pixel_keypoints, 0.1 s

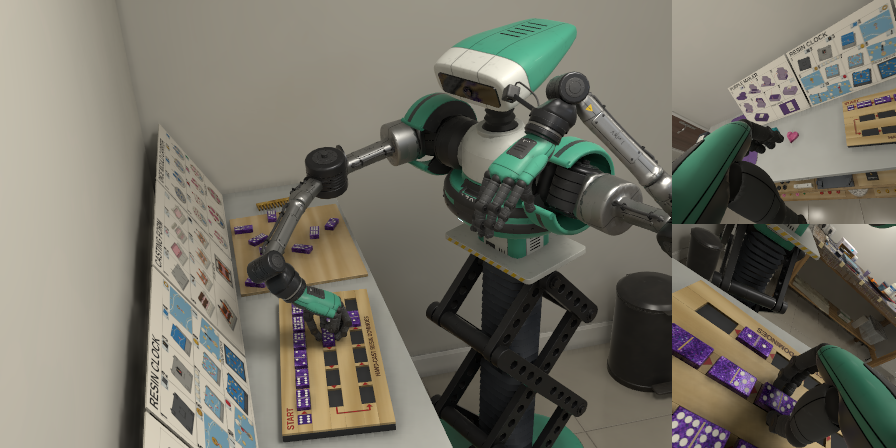R -17 236 1614, 11 87 47, 99 -13 2, 24, tips 16 27 124, 24 66 126, 7 66 126, -10 43 56, -22 42 51. L 275 -13 1224, 4 89 45, 83 -28 48, 96, tips 15 12 123, 21 -106 124, 4 -106 125, -13 -107 122, -28 -104 102. Base. Camera 992, -7 -88 -46

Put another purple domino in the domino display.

R485592500479665500502660500t500497500i500503500m500503500r499500500l501499500 L671384500 B500500500
